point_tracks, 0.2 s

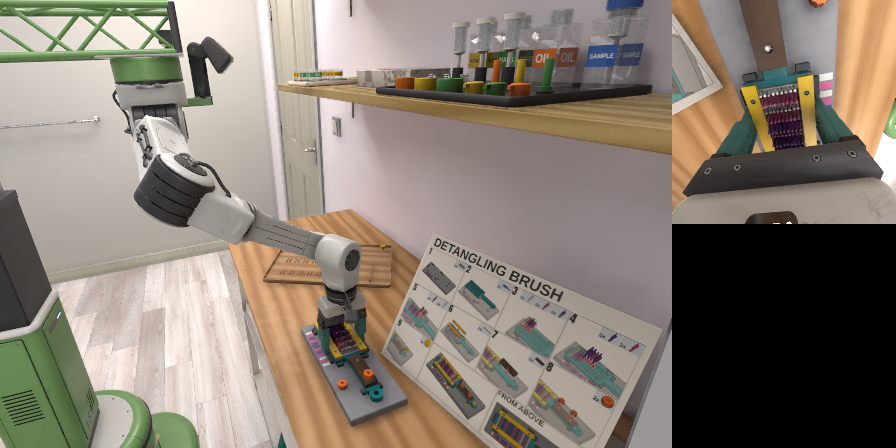R 16 271 878, 4 92 39, -92 18 -35, 77. Base. Camera 620, -4 -92 -38
0: (340.3, 296.5, 0.832)
1: (360.7, 334.6, 0.895)
2: (322.5, 346.8, 0.861)
base: (0.000, 0.000, 0.000)

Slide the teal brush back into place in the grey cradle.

0: (340.3, 296.4, 0.832)
1: (362.7, 334.1, 0.897)
2: (320.4, 347.5, 0.860)
